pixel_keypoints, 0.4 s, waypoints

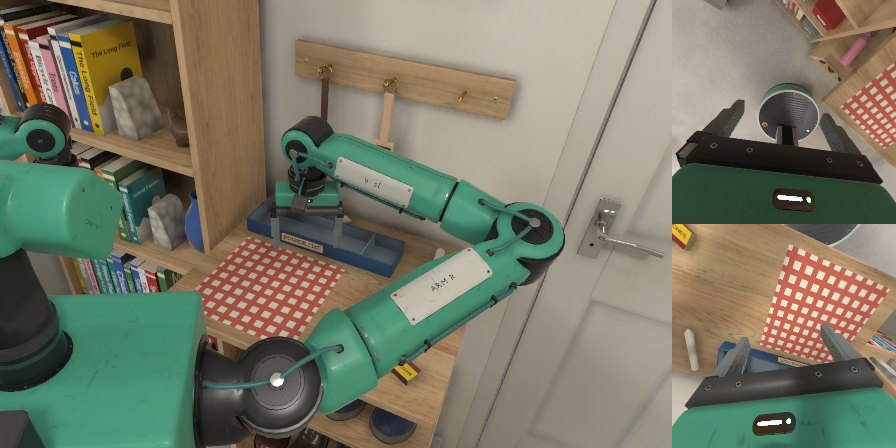R -57 32 939, -5 81 59, -100 1 -10, 102. L -488 14 927, -5 81 59, 99 -2 10, 110. Base. Camera 744, 5 -81 -59

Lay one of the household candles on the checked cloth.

R547457580556532565525527583 L226428500279509500208511500 B500500500
